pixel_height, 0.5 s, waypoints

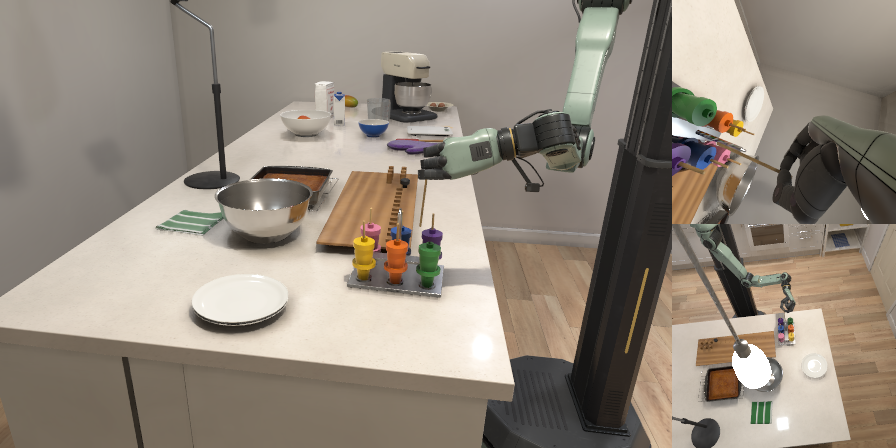R 192 327 1092, -58 37 72, -78 -2 -62, 0, tips 22 46 129, 25 64 131, 8 54 76, -14 52 67. Base. Camera 588, 0 38 92, 100 0 0

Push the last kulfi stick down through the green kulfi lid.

R432177262500504500500t503517489i504483488m500499501r500500500 B500500500
